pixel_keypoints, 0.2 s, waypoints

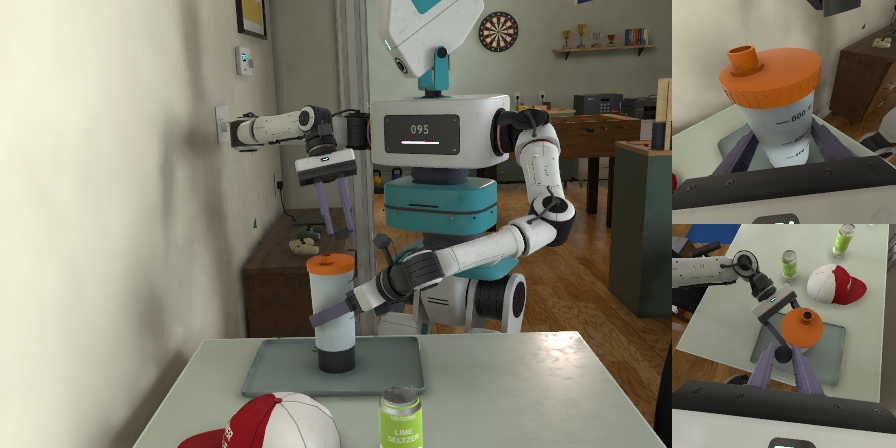R 9 9 1340, 21 94 -27, -98 21 -3, 31. L -10 185 1311, -65 39 65, 62 -21 75, 85. Base. Camera 603, -5 -97 -23

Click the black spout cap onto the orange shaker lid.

R480426464503502462485508463 L533603500507620496480641504
